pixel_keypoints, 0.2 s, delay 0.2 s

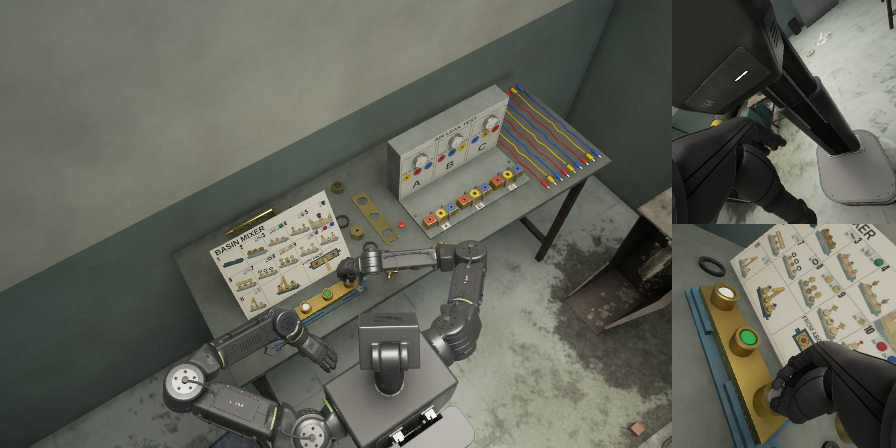R 40 188 1783, 11 54 84, -86 -36 35, 3, tips 11 29 104, 19 48 104, 5 42 102, -8 34 51, -18 33 46. L -55 391 1497, 8 51 86, -85 -41 32, 78, tips 12 7 104, 18 -82 106, 4 -85 105, -10 -85 102, -24 -85 87. Base. Camera 1692, -8 -52 -85

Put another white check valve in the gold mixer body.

R512554495514580498511577495t502508498i499498500m500503502r500501499l500500500 L475683501466691500492714502t500500500i500497499m500500500r500500500l500500500 B500500500
